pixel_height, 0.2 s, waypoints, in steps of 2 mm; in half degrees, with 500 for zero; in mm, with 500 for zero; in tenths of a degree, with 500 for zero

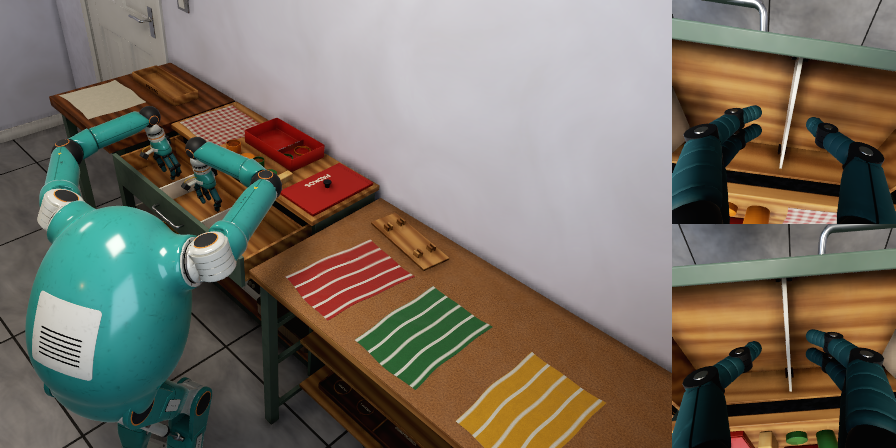R -368 1225 1678, 9 99 13, -68 -3 73, 49, tips 0 -34 145, 12 32 147, -12 33 147. L -551 1228 1865, 15 99 8, -74 6 67, 49, tips 0 34 146, 12 -32 147, -12 -33 147. Base. Camera 2082, 3 61 79, 100 -5 0

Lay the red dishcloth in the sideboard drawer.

R218199435499509502506t500498500i500503500m500503500 L174170433497478500505t500502500i500497500m500497500 B500500500
